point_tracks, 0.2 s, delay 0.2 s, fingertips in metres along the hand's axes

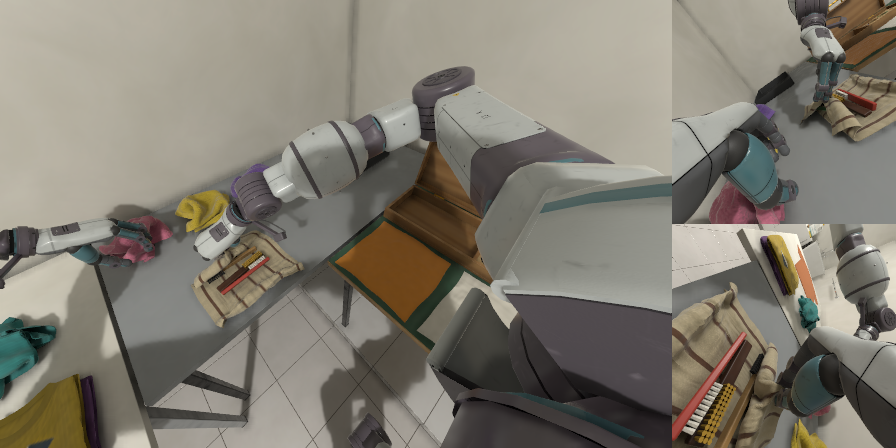R -329 72 643, -38 26 89, -73 50 -46, 0, tips 21 47 154, 30 63 155, 6 60 154. L -548 80 610, 17 50 85, -66 70 -28, 40, tips 21 -27 153, 30 -88 155, 6 -88 154. Base. Head -45 48. Camera 1408, 0 -67 -74
0: (216.6, 240.2, 0.536)
1: (223.7, 246.2, 0.647)
2: (216.9, 250.0, 0.638)
3 thumb: (0.021, 0.047, 0.154)
4 index: (0.030, 0.063, 0.155)
5 middle: (0.006, 0.060, 0.154)
10: (84.3, 231.6, 0.508)
11: (123.4, 260.5, 0.602)
12: (143.7, 244.2, 0.618)
13 thumb: (0.021, -0.027, 0.153)
14 index: (0.030, -0.088, 0.155)
15 middle: (0.006, -0.088, 0.154)
base: (0.000, 0.000, 0.000)
head: (-0.784, 0.839)

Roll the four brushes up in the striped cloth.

0: (218.2, 242.0, 0.536)
1: (224.4, 246.7, 0.647)
2: (217.7, 250.6, 0.638)
3 thumb: (0.024, 0.069, 0.146)
4 index: (0.029, 0.048, 0.149)
5 middle: (0.007, 0.054, 0.151)
10: (84.3, 231.5, 0.508)
11: (123.3, 260.5, 0.601)
12: (143.7, 244.1, 0.618)
